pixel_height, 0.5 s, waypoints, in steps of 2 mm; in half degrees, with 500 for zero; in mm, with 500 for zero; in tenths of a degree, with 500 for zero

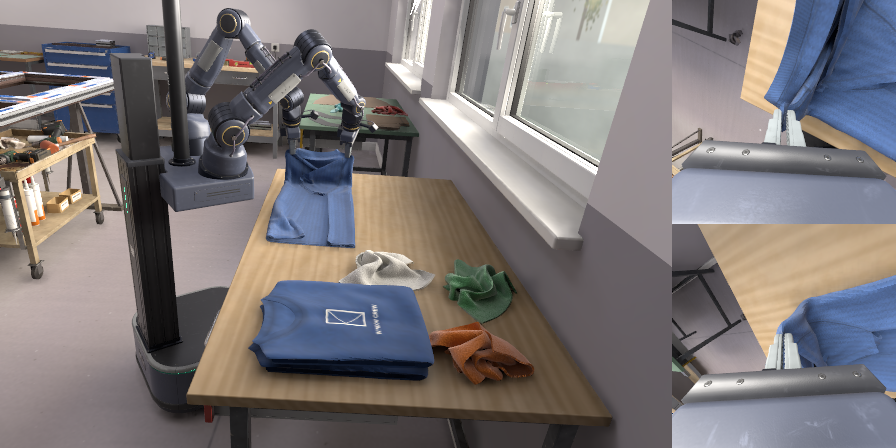R 78 484 1743, 0 93 37, -25 36 -90, 3. L -137 485 1746, 1 93 37, 23 36 -90, 7. Base. Camera 1421, 3 41 91, 100 -7 0

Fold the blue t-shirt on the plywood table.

R347153468500500500497 L291149468500500500501 B500500500
